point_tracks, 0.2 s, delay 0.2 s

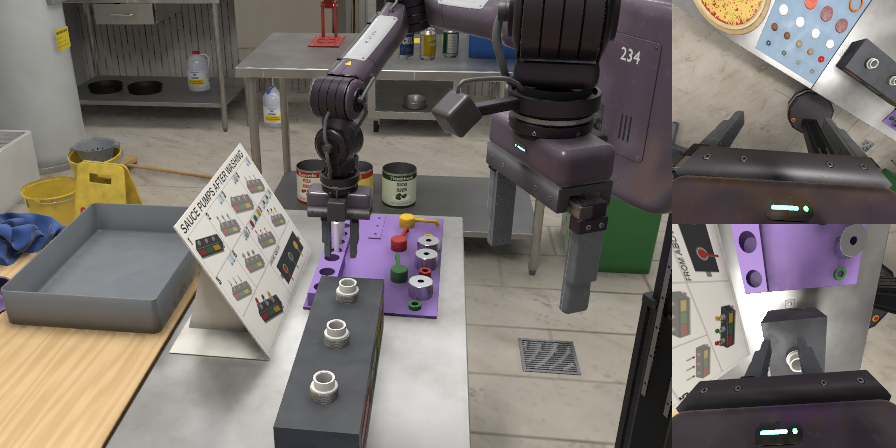R 9 47 1329, 2 90 43, 99 5 -15, 36. L 170 32 623, 2 90 44, -29 -42 86, 110. Base. Camera 1601, -2 -90 -44
0: (338.9, 188.0, 1.277)
1: (324.7, 247.6, 1.333)
2: (354.9, 249.4, 1.325)
10: (548.6, 126.7, 0.570)
11: (496.5, 228.6, 0.679)
12: (577.4, 299.0, 0.567)
base: (0.000, 0.000, 0.000)

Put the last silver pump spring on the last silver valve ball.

0: (341.4, 173.8, 1.374)
1: (328.1, 229.9, 1.431)
2: (356.2, 231.5, 1.422)
10: (548.4, 126.0, 0.570)
11: (496.5, 228.1, 0.679)
12: (577.3, 298.1, 0.567)
